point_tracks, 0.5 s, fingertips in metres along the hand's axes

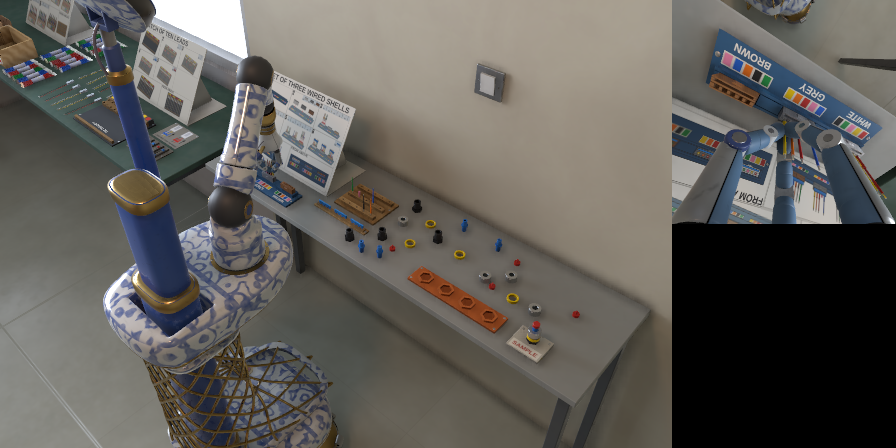R -211 -185 2128, 6 74 67, -71 -44 55, 0, tips 0 -7 146, 7 4 146, -6 4 146. Base. Camera 2099, -4 -75 -66
0: (266.7, 137.0, 2.048)
1: (273.4, 168.3, 2.123)
2: (269.4, 165.9, 2.134)
3 thumb: (0.000, -0.007, 0.146)
4 index: (0.007, 0.004, 0.146)
5 middle: (-0.006, 0.004, 0.146)
base: (0.000, 0.000, 0.000)

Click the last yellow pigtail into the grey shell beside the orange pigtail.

0: (267.0, 140.2, 2.056)
1: (273.8, 171.2, 2.131)
2: (269.7, 168.8, 2.142)
3 thumb: (0.000, 0.000, 0.142)
4 index: (-0.004, -0.002, 0.140)
5 middle: (0.003, -0.002, 0.140)
